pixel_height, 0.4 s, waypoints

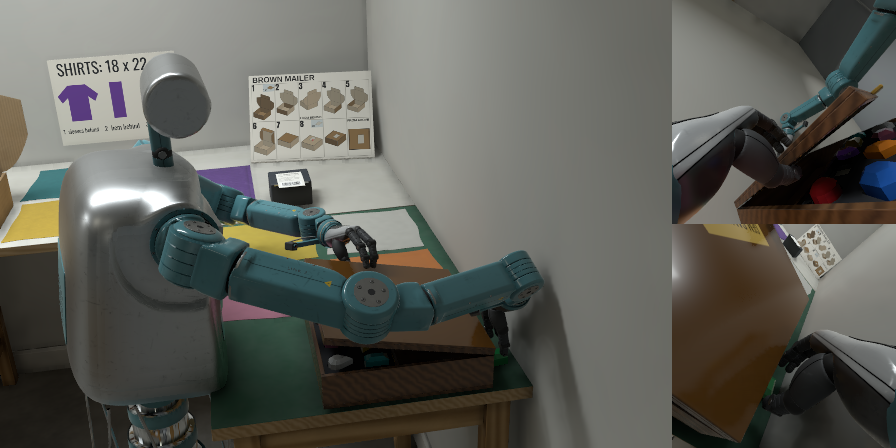R 276 849 1315, 9 100 1, -12 0 99, 50, tips 15 15 125, 21 79 126, 4 79 125. L 20 773 1491, 37 55 -75, -46 81 37, 31, tips 15 -24 124, 21 -70 126, 4 -70 125. Base. Camera 899, -2 41 91, 100 5 0

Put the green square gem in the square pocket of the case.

R496346034500499502501t500500500i500500500m500500500 L362268126500500500497t502497499i500501500m500500500 B500500500
